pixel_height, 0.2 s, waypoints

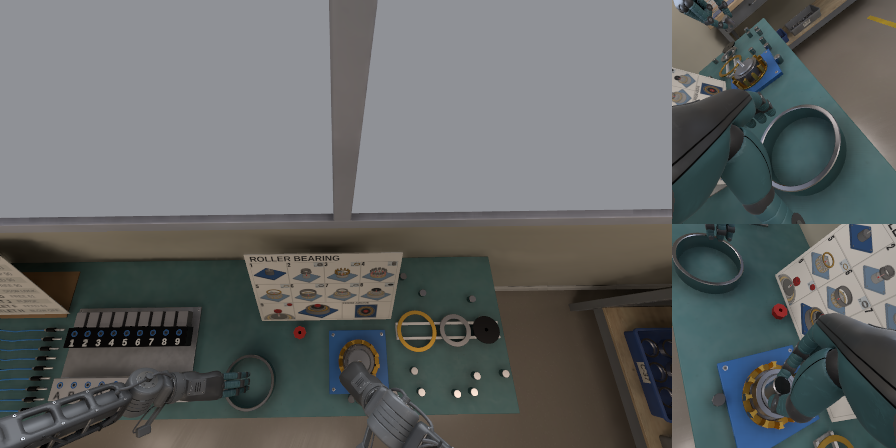R 55 853 -109, 16 97 -19, -67 25 70, 8, tips 15 29 124, 16 60 125, 6 45 63, -10 42 56. L -321 933 -117, 0 100 0, -100 0 -2, 96, tips 15 30 113, 21 -123 113, 4 -123 114, -13 -124 111. Base. Head 0 69. Camera 1031, 0 93 36, 100 0 0

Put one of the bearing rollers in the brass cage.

R348367172502527501492t502517494i502484494m500500500r500500500 L219385098t500500500i500500500 B500500500
